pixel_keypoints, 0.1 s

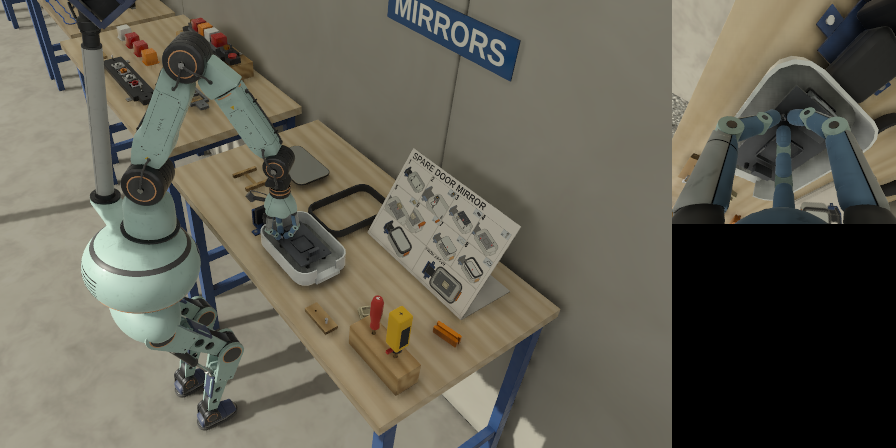R -159 27 1753, -3 76 65, 70 -45 55, 11, tips 0 -13 146, 12 7 146, -12 6 146. Base. Camera 1241, 2 -76 -65

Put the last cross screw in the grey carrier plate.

R444456491439509490450500493t500499500i501500500m499501500 B500500500
